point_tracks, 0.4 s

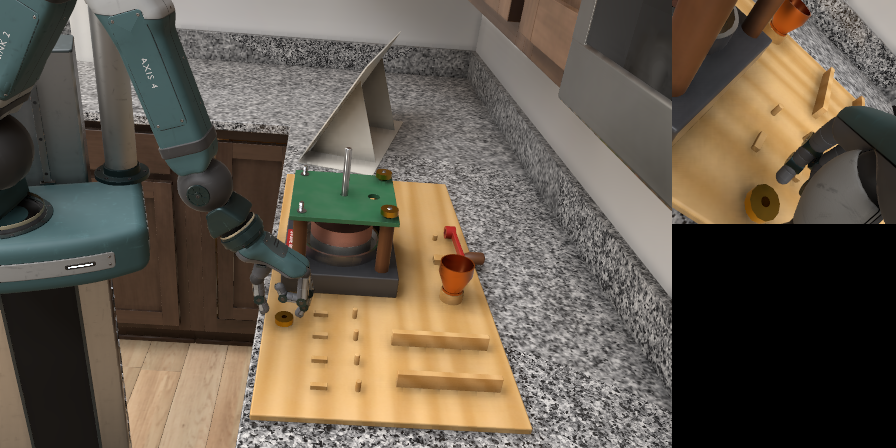R -84 131 984, -8 87 49, 99 11 -4, 24, tips 15 19 124, 16 74 125, 6 43 74. Base. Camera 1556, 8 -87 -49
0: (284.5, 240.9, 0.925)
1: (267.2, 305.0, 0.984)
2: (295.4, 308.4, 0.983)
3: (0.015, 0.019, 0.124)
4: (0.016, 0.074, 0.125)
5: (0.006, 0.043, 0.074)
base: (0.000, 0.000, 0.000)

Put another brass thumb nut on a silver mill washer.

0: (286.7, 250.0, 0.932)
1: (269.7, 313.1, 0.991)
2: (297.4, 316.5, 0.990)
3: (0.014, 0.019, 0.124)
5: (0.006, 0.044, 0.073)
